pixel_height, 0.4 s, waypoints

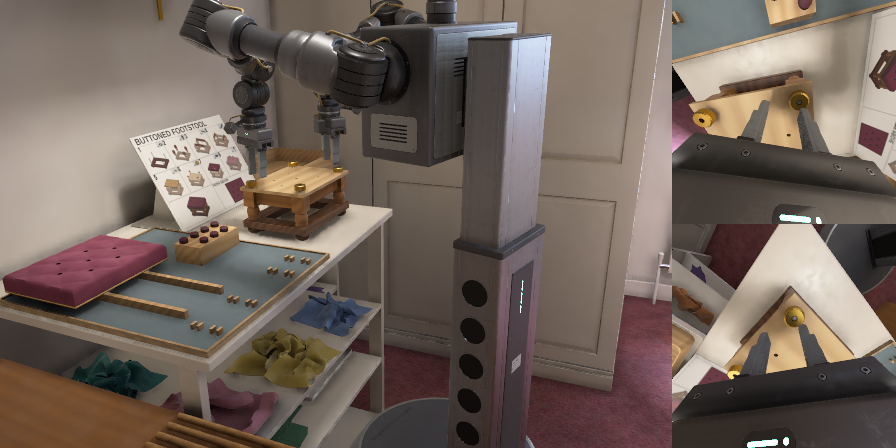R -28 399 1733, 0 100 0, 50 0 -86, 41. L -225 398 1583, 0 100 0, -63 0 77, 41. Base. Camera 575, -1 33 94, 100 3 0

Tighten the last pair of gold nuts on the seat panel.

R323155176500414500500 L263171177500416500500
